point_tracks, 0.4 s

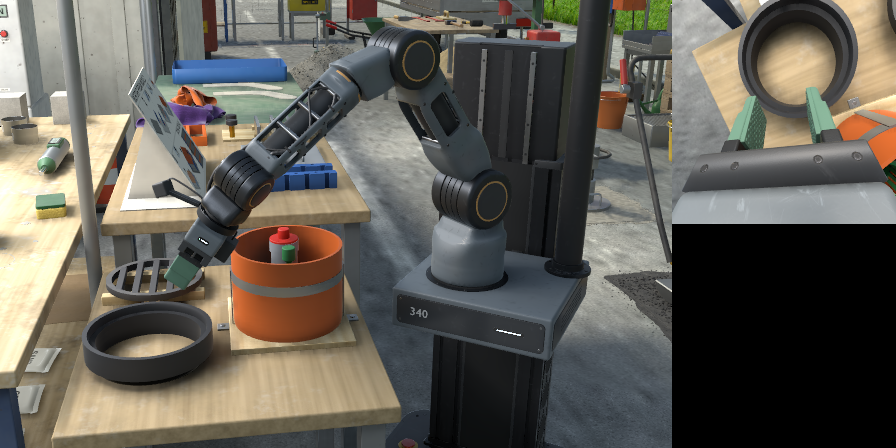R -248 75 1271, -57 76 33, 7 -35 93, 47. Base. Camera 668, 0 -94 -33
0: (220.4, 212.8, 1.232)
1: (176.4, 277.8, 1.240)
2: (186.9, 261.2, 1.302)
base: (0.000, 0.000, 0.000)

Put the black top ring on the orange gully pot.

0: (174.3, 253.3, 1.199)
1: (126.9, 318.4, 1.205)
2: (139.9, 299.7, 1.268)
